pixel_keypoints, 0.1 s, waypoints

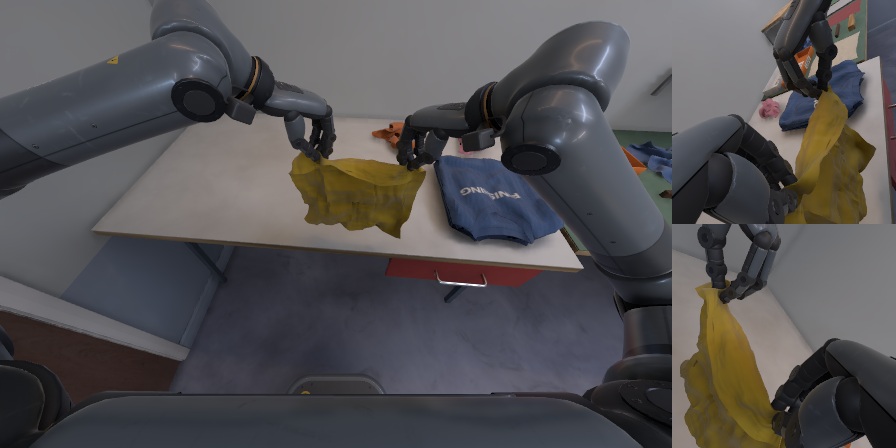R 140 -111 426, -7 51 85, -52 -75 41, 0, tips 17 46 120, 24 58 125, 6 58 124, -13 52 121. L -37 -129 423, 11 56 82, -84 50 -22, 0, tips 18 -44 121, 25 -59 125, 6 -57 125, -13 -51 121. Base. Head 0 52. Camera 1357, 0 -62 -78

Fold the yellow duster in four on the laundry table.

R604316500t505527484i498478490m500489495r500500500 L464292502t504472485i498524489m500512495r500499500 B500500500 E501500
